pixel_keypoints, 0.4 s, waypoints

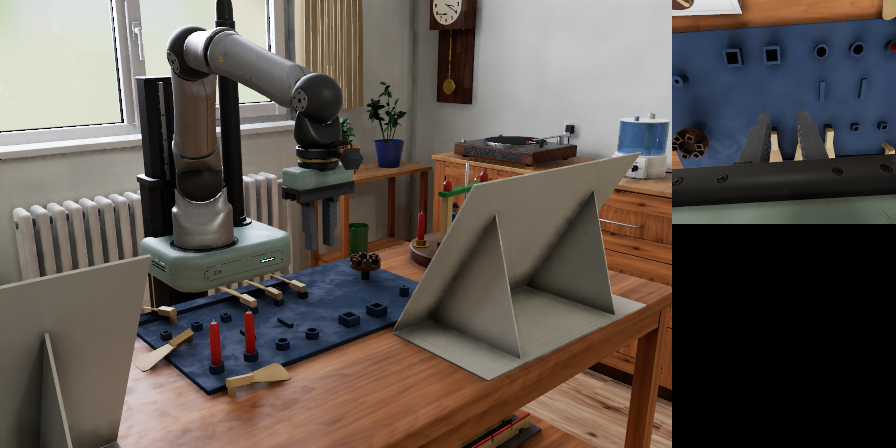R -26 26 1009, 1 96 27, -76 18 -63, 27. Base. Camera 431, -1 -96 -26

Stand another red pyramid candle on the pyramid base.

R414453358431572364403584360 B500500500
